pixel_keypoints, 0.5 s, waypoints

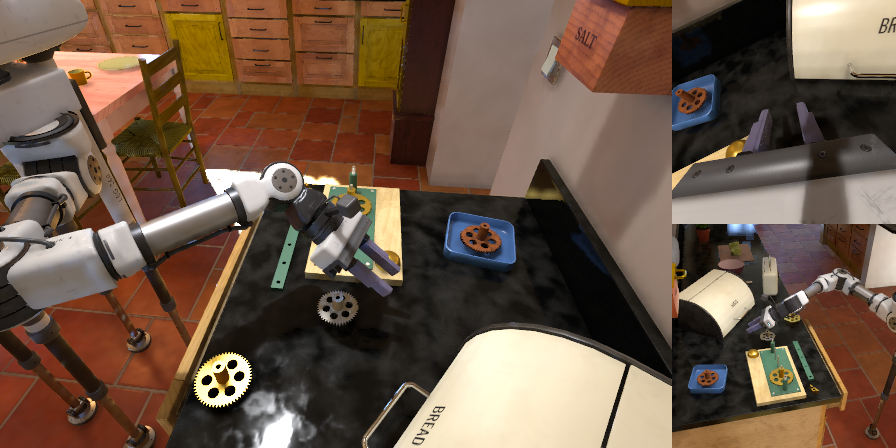R 83 87 589, 76 64 13, -39 60 -69, 36. Base. Camera 546, 0 -76 -65

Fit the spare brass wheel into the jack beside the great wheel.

R372561403440638376411678378 B500500500
